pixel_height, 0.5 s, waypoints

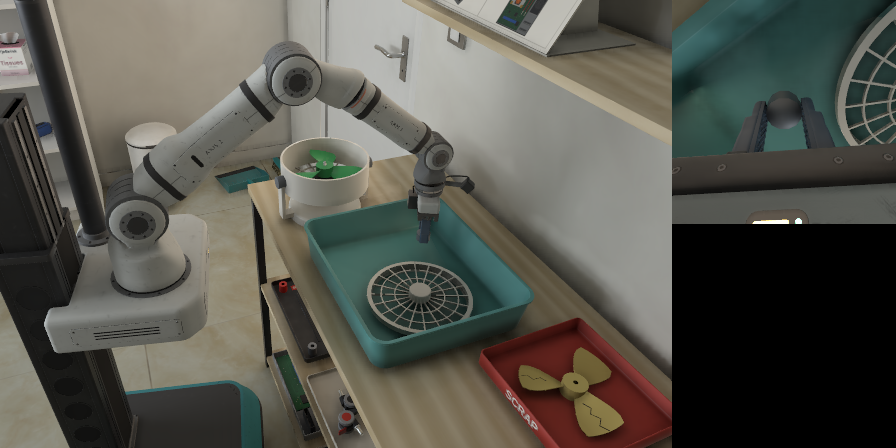R 224 803 1098, 1 100 0, -8 0 -100, 33. Base. Camera 866, 1 58 82, 100 -2 0

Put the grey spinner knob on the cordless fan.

R406189163500476500468 B500500500
